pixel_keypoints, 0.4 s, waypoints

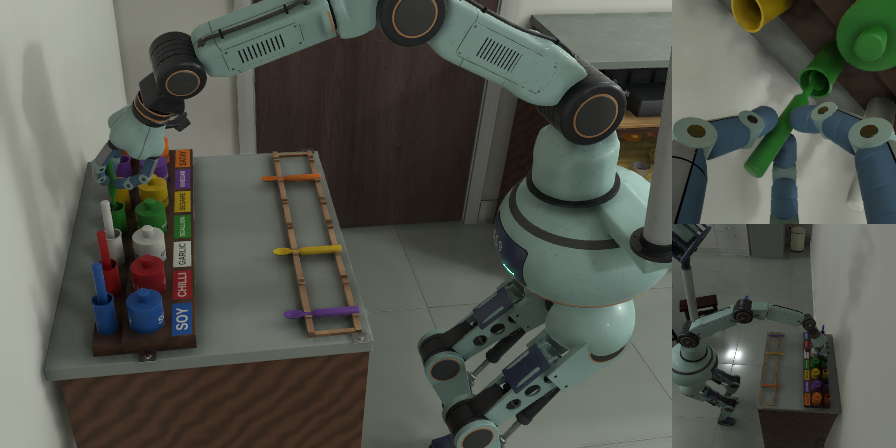R -370 -78 1204, -56 60 57, 25 78 -58, 11, tips 0 -14 146, 12 6 146, -11 7 146. Base. Camera 776, 4 -82 -57

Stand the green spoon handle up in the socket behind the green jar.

R309377514279443510279456515t499508496i498499499m506493496
